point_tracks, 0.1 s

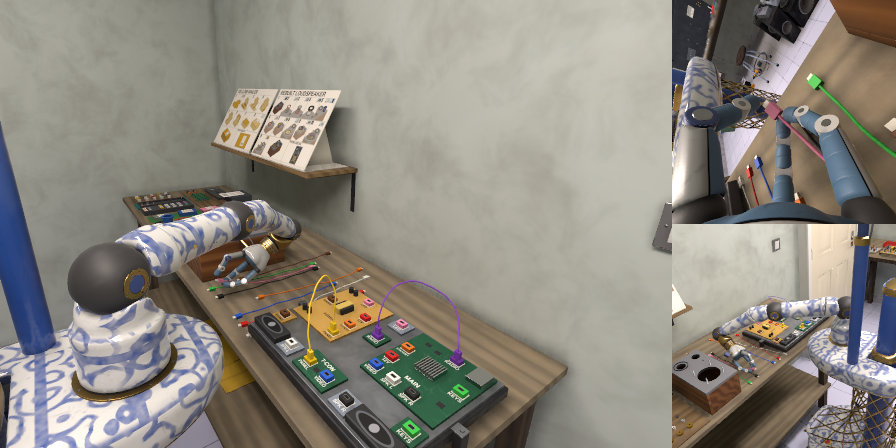R -330 172 1138, -73 62 -30, 37 72 59, 20, tips 0 -39 146, 7 4 146, -7 3 146. Base. Camera 588, 2 -94 -33
0: (256.7, 254.8, 1.174)
1: (221.4, 276.1, 1.127)
2: (228.6, 284.6, 1.150)
3: (0.000, -0.039, 0.146)
4: (0.007, 0.004, 0.146)
5: (-0.007, 0.003, 0.146)
base: (0.000, 0.000, 0.000)

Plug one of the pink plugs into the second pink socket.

0: (256.7, 254.9, 1.174)
1: (221.7, 276.5, 1.128)
2: (228.4, 284.4, 1.149)
3: (0.000, -0.034, 0.147)
4: (0.005, 0.003, 0.146)
5: (-0.005, 0.003, 0.146)
